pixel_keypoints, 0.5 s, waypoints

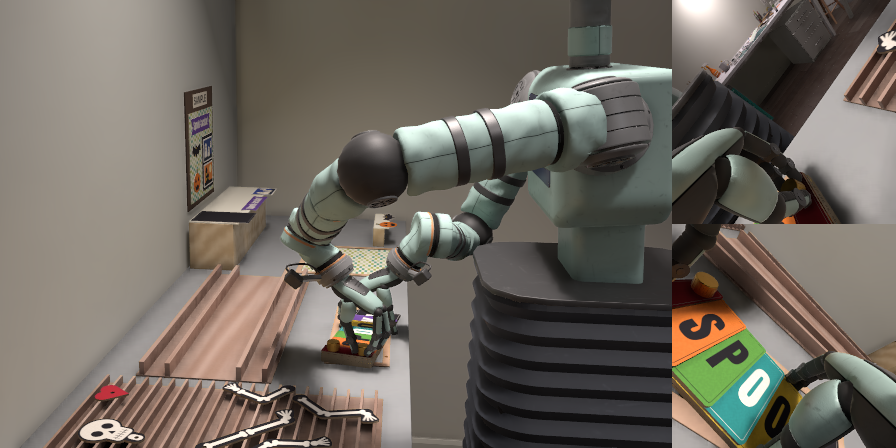R 58 182 1306, -4 97 25, -97 -10 23, 80, tips 12 -7 104, 17 86 105, 3 86 106. L 44 196 1167, -1 97 25, -96 -8 27, 9, tips 18 -28 104, 21 -48 105, 4 -50 105. Base. Camera 505, 2 -97 -25

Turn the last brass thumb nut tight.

R535557500555657502508647499t501519503i500486503m501497501 L529576501521680501532684501t492474488i496512495m501512494 B500500500
